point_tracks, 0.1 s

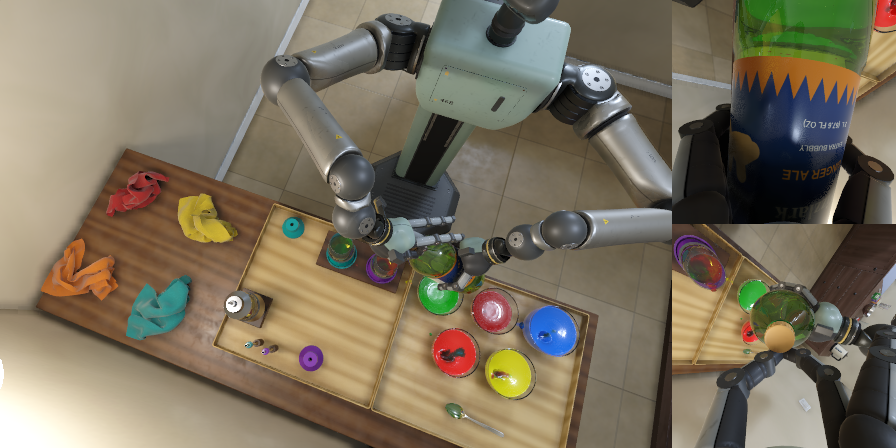R 179 62 811, 63 32 71, 74 -50 -44, 0, tips 0 -9 145, 23 100 131, 0 3 146, -23 101 130. L 273 110 951, -54 31 78, -3 92 -38, 79, tips 0 53 143, 23 -44 148, 0 -43 147, -23 -42 147. Base. Camera 1232, -1 -27 -96
0: (386.9, 235.2, 0.726)
1: (412.0, 253.2, 0.815)
2: (419.5, 249.0, 0.807)
3: (0.000, -0.009, 0.145)
4: (0.023, 0.100, 0.131)
5: (0.000, 0.003, 0.146)
6: (-0.023, 0.101, 0.130)
10: (479.1, 254.3, 0.857)
11: (441.5, 284.0, 0.932)
12: (438.4, 247.4, 0.970)
13: (0.000, 0.053, 0.143)
14: (0.023, -0.044, 0.148)
15: (0.000, -0.043, 0.147)
16: (-0.023, -0.042, 0.147)
base: (0.000, 0.000, 0.000)

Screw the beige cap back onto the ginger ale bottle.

0: (387.3, 234.0, 0.729)
1: (412.0, 251.8, 0.818)
2: (419.6, 247.5, 0.810)
3: (0.000, 0.027, 0.118)
4: (0.023, 0.093, 0.137)
5: (0.000, -0.045, 0.098)
6: (-0.023, 0.095, 0.135)
10: (480.8, 255.6, 0.849)
11: (443.0, 282.2, 0.929)
12: (439.5, 250.7, 0.958)
13: (0.000, 0.009, 0.136)
14: (0.023, -0.015, 0.141)
15: (0.000, -0.012, 0.140)
16: (-0.023, -0.012, 0.140)
